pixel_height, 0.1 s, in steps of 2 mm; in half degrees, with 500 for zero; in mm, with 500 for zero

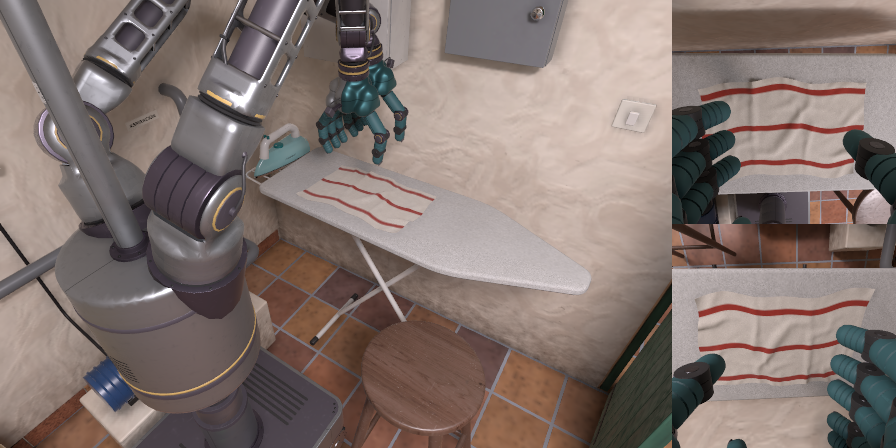R 27 630 1134, -1 100 9, -79 -6 60, 125, tips 0 -85 232, 37 72 235, 0 68 235, -37 68 234. L 107 633 1262, 12 99 8, 79 -4 -62, 129, tips 0 86 232, 37 -73 234, 0 -71 235, -37 -68 235. Camera 1747, -3 64 77, 100 5 0

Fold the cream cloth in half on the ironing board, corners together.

R353146559500500500480t500511500i500488500m500488500r500488500 L376127557499500502480t500489500i500512500m500512500r500512500
